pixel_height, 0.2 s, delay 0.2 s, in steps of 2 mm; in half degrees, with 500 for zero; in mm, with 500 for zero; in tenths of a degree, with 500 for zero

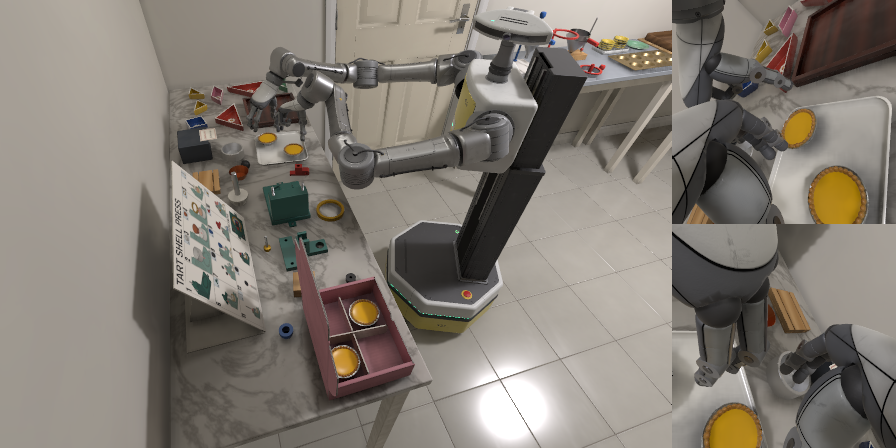R -255 771 1270, -14 98 11, -61 0 -80, 94, tips 10 -4 134, 26 106 135, 7 106 135, -11 43 71. L -143 772 1199, -9 98 -15, 84 0 -54, 94, tips 10 4 134, 25 -106 136, 7 -106 136, -11 -44 71. Base. Camera 1680, 2 73 69, 100 -3 0

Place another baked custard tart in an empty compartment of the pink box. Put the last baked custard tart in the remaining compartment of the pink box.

R266128434t500500500i500500500m500500500r500500500 L293139434500499500499t500500500i500500500m500500500r500500500 B500500500
